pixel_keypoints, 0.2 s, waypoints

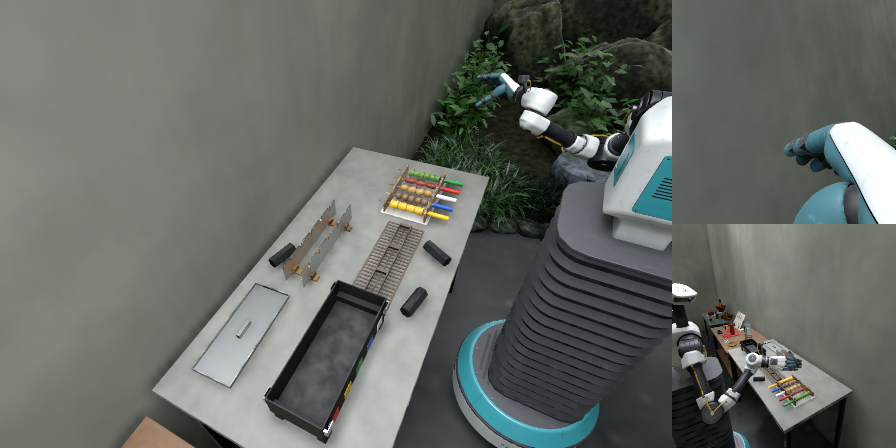R 515 -476 1351, -76 8 64, 19 -92 34, 96, tips 15 -12 123, 21 106 124, 4 106 125, -13 107 122, -28 104 102. Base. Camera 1030, -6 -72 -69

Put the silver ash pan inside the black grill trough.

R677284500641320501643281500 B520544532
